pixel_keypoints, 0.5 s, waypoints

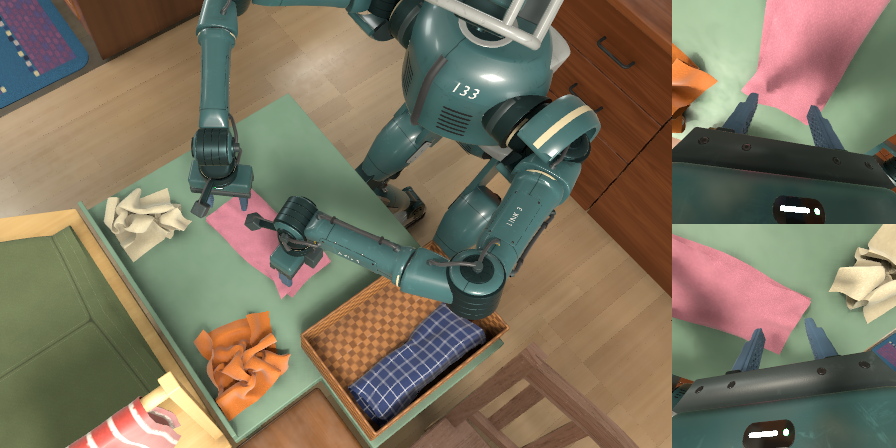R -215 -43 1285, -4 41 91, -99 -10 0, 56. L -71 79 1252, -3 41 91, 56 -74 36, 69. Base. Camera 1212, 4 -42 -91

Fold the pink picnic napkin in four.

R372397493397450491365436496 L451508500460520499448572500 B500500500
